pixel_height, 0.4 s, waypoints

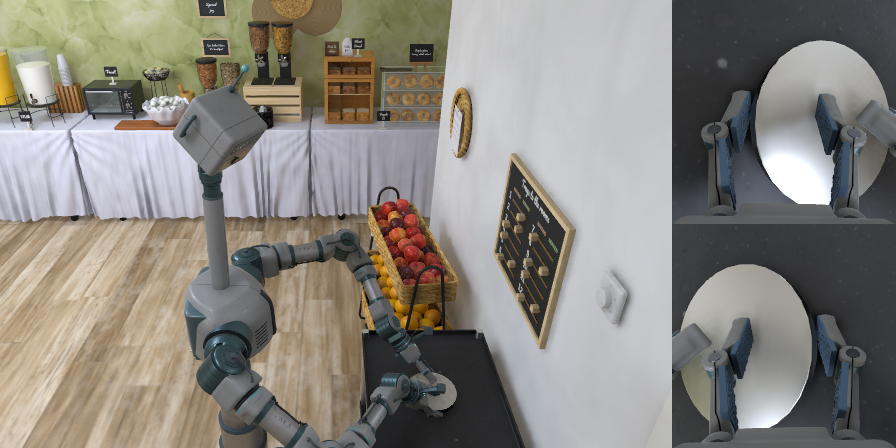R 311 1303 1148, 65 69 31, 0 40 -91, 55. L 312 1302 1267, 65 70 -30, 0 -40 -92, 55. Base. Camera 1384, 0 50 87, 100 0 0

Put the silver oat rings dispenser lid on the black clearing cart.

R435402084498500500517 L430373086500500500516 B500500500
